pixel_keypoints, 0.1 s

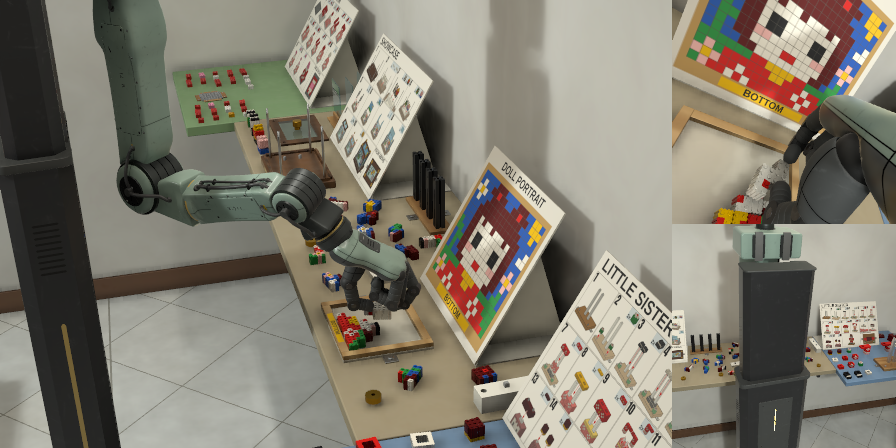R 79 150 1754, 7 90 43, 99 -2 -10, 14, tips 22 33 129, 23 78 131, 8 54 76, -13 51 68. Base. Camera 940, -5 -90 -43

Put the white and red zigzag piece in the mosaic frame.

R539530510536623509548622512t500506497i501493497m500500500r500499500 B500500500
